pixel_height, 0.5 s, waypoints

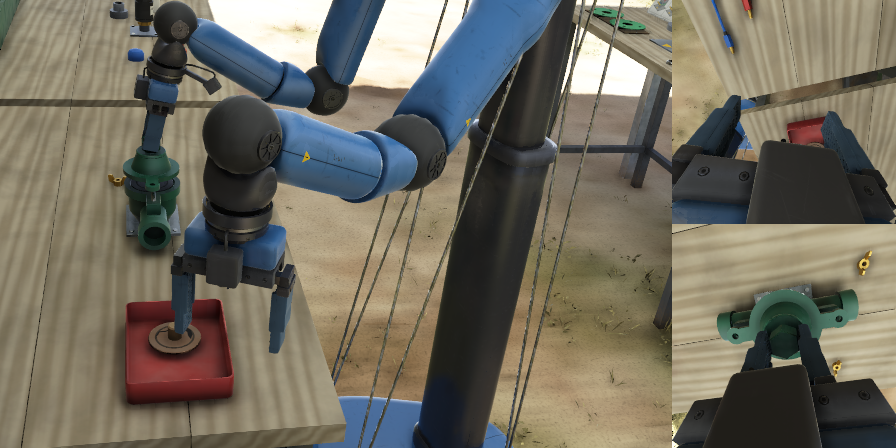R -283 638 1438, -19 98 -4, -22 0 98, 33. L -64 541 741, -2 100 -2, -98 -1 20, 94. Camera 810, 4 48 88, 100 -9 0

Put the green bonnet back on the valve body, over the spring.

R151150148500500500490 L230326269
